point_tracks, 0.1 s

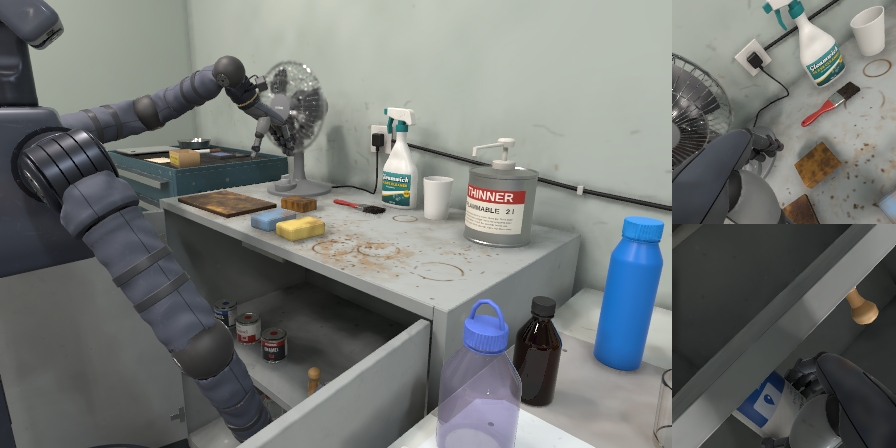R 57 399 976, 99 -15 -7, 3 -25 97, 58, tips 15 10 125, 20 84 125, 4 84 125, -12 83 121, -28 80 110. L -162 -181 1148, 0 96 28, -72 19 -67, 96, tips 15 12 123, 21 -106 124, 4 -106 125, -13 -107 122, -28 -104 102. Camera 1202, 0 -96 -28
0: (307.1, 412.2, 0.984)
1: (361.5, 417.5, 0.938)
2: (360.4, 394.3, 1.014)
3: (0.015, 0.010, 0.125)
4: (0.020, 0.084, 0.125)
5: (0.004, 0.084, 0.125)
6: (-0.012, 0.083, 0.121)
7: (-0.028, 0.080, 0.110)
10: (270.2, 104.3, 1.115)
11: (252.9, 154.5, 1.109)
12: (289.7, 150.7, 1.187)
13: (0.015, 0.012, 0.123)
14: (0.021, -0.106, 0.124)
15: (0.004, -0.106, 0.125)
16: (-0.013, -0.107, 0.122)
17: (-0.028, -0.104, 0.102)

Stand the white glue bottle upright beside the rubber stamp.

0: (307.2, 412.1, 0.984)
1: (361.5, 415.8, 0.944)
2: (360.7, 396.0, 1.008)
3: (0.015, 0.014, 0.124)
4: (0.020, 0.082, 0.125)
5: (0.004, 0.083, 0.125)
7: (-0.027, 0.080, 0.110)
10: (270.2, 104.4, 1.115)
11: (252.9, 154.6, 1.109)
12: (289.7, 150.8, 1.187)
